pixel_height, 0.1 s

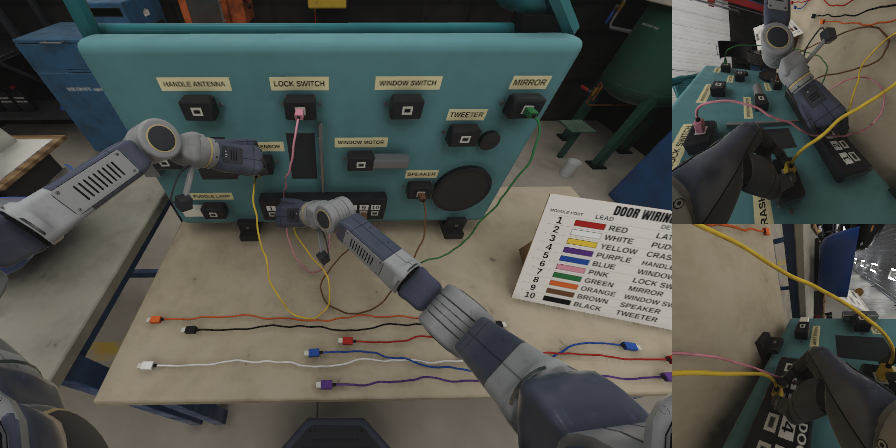R -121 575 540, -3 70 71, -100 -1 -3, 3, tips 17 33 124, 16 59 125, 6 45 63, -10 43 56, -22 42 51. L -195 411 541, 0 74 67, -100 1 -1, 3, tips 15 -33 125, 16 -58 126, 7 -45 63, -10 -43 56, -22 -42 51. Base. Head 0 48. Camera 710, 0 74 67, 100 0 0

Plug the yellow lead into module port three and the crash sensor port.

R294215135501501500497t502531487i506471486m500500500r500500500l501499501 L255169298501499500497t502468487i506529486m500500500r500500500l501500500 B500500500 E501500
